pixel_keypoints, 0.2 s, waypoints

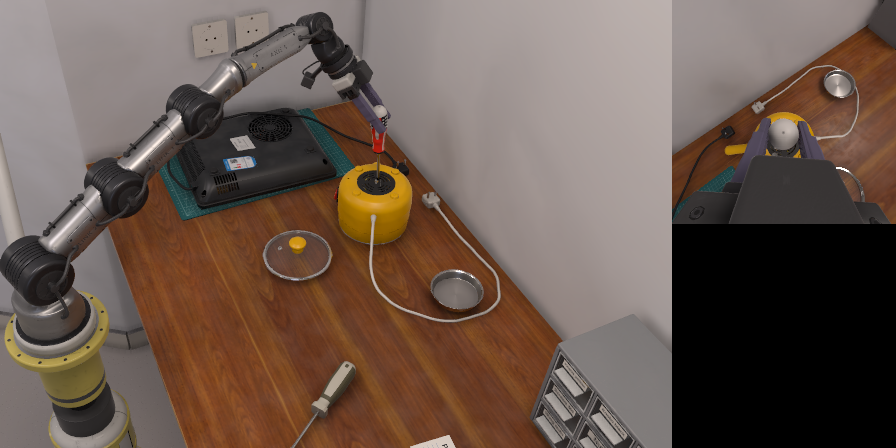R 94 -211 1537, 57 66 49, -27 71 -65, 33. Camera 1934, 3 -73 -69

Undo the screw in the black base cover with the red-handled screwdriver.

R512280501546341494544350508
